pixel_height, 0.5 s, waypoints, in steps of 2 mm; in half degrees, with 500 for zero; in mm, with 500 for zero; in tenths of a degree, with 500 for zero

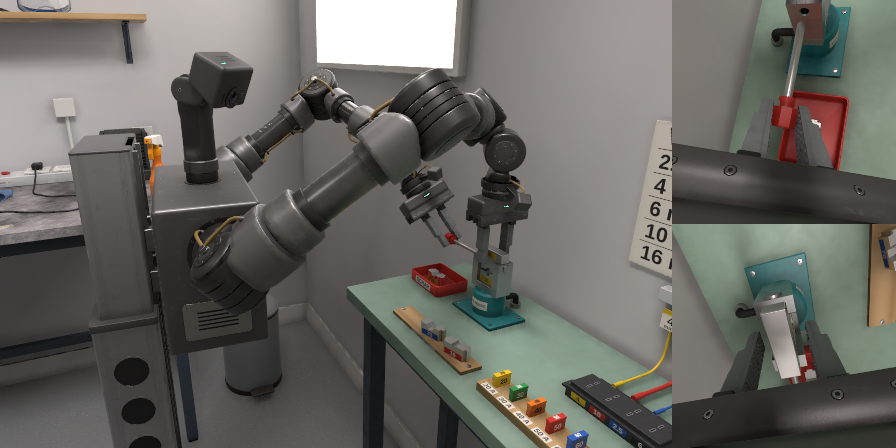R 306 382 902, 0 100 0, -92 0 -39, 42. L 250 397 1035, 52 76 -40, -85 39 -36, 22. Base. Camera 1363, 0 33 94, 100 1 0

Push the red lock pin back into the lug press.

R499228525500500500518 L458242483500500500478 B500500500
